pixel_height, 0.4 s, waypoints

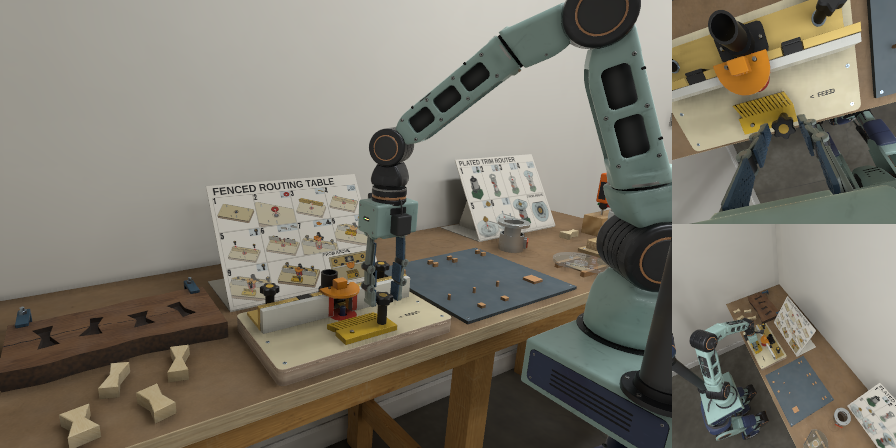R 100 367 806, 0 100 0, 87 0 49, 49. Base. Camera 474, 1 28 96, 100 -2 0

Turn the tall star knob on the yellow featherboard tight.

R383290106500500500460 B500500500
